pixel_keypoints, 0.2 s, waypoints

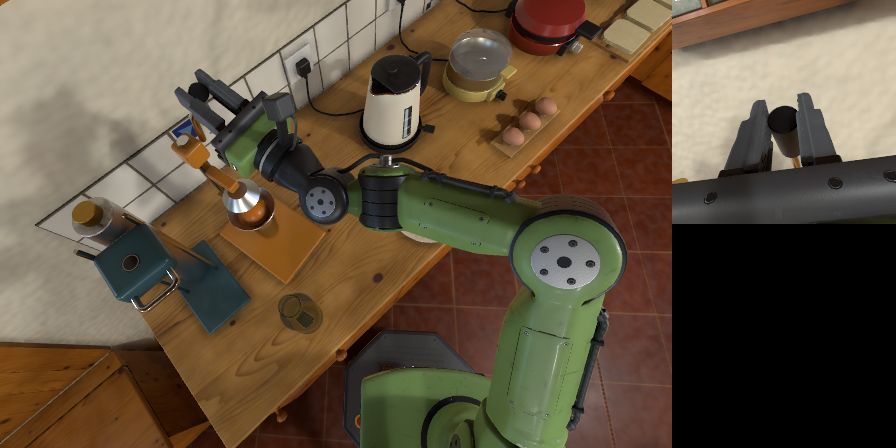R -183 -174 451, -79 -62 5, 61 -75 25, 25. Camera 1741, -8 -36 -93

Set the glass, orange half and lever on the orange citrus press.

R458414508382353543398331535
